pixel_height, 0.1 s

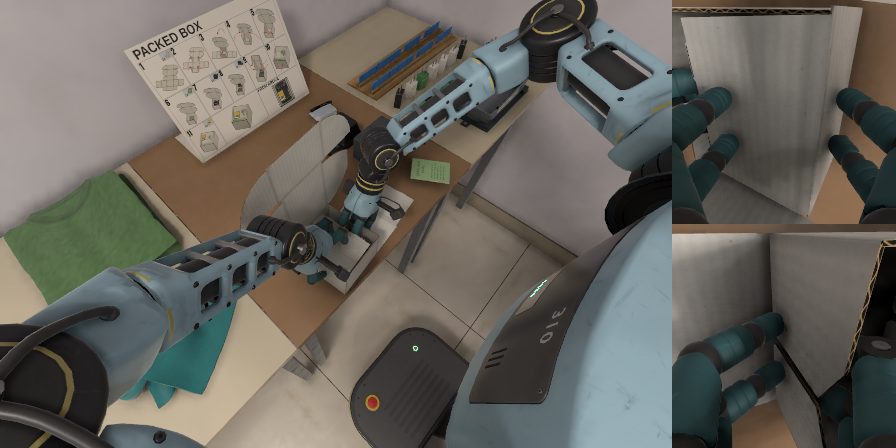R 26 627 344, -22 93 -28, -57 -36 -74, 0, tips 18 -7 130, 19 8 127, -19 8 128, -19 -6 128. L -34 572 267, 26 90 34, -55 43 -72, 66, tips 19 41 131, 19 -41 130, -19 -41 131, -19 41 131. Base. Camera 654, -2 86 51, 100 2 0

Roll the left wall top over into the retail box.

R353232027502500498500t500505497i500488494m500490496r500510496 L325254069501500500501t500500500i500500500m500500500r500500500 B500500500
